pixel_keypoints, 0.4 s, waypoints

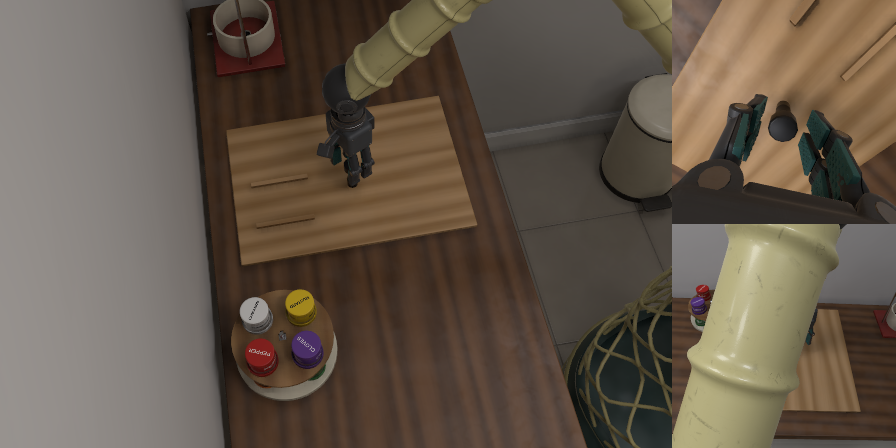R 30 -121 1521, 5 49 87, -57 -70 43, 50. Base. Camera 1341, -5 -50 -87

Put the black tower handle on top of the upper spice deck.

R512355499519418505509400495 B500500500
